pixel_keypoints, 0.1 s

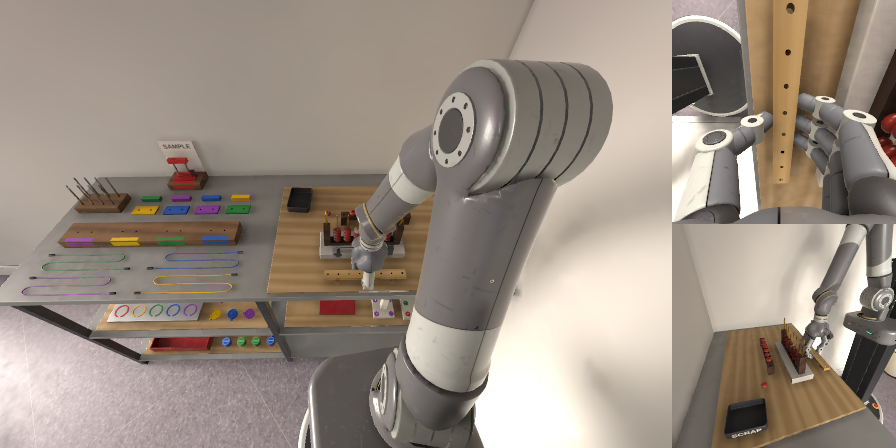R 92 156 830, 0 61 79, -2 -79 61, 28, tips 0 -26 175, 30 25 178, 0 25 178, -30 25 178. Base. Camera 774, 0 -65 -76

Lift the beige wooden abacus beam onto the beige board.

R533536482529579480527555487t500496500i500505500m500504500r500505500 B500500500
